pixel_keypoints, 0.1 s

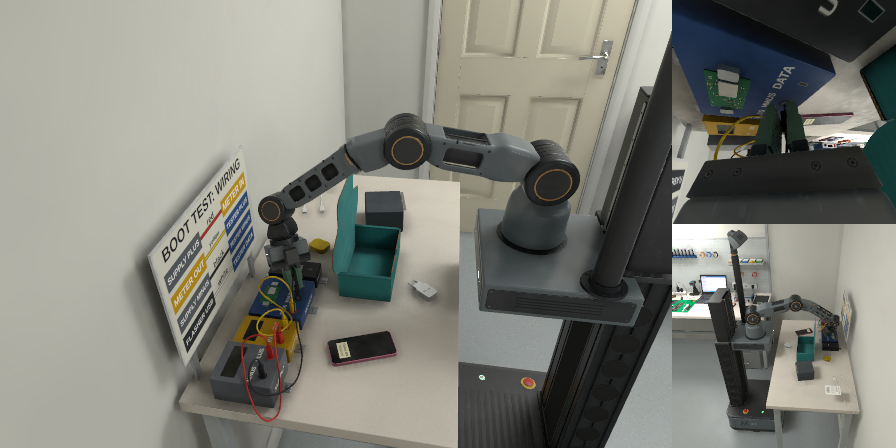R -102 143 1203, 20 96 18, 92 -25 31, 11. Base. Camera 1682, -4 -83 -56

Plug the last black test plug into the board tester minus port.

R447520503454591505461588502 B500500500
